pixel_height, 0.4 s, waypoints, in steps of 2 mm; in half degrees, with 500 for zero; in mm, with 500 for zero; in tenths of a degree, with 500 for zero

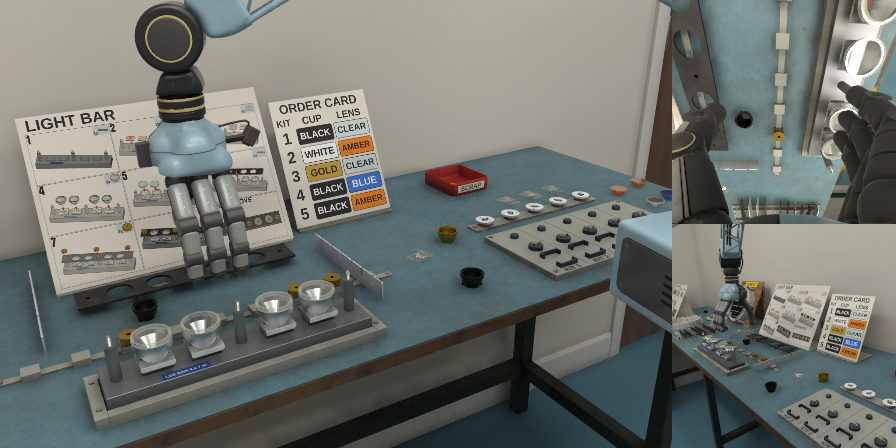R -204 372 831, 1 100 -3, 46 -3 -89, 132, tips 0 -80 177, 30 77 179, 0 76 179, -30 77 179. Base. Camera 1308, -2 39 92, 100 4 0

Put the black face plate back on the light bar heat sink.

R187230459501500500474t500511500i500482499m500483499r500483499 B500500500
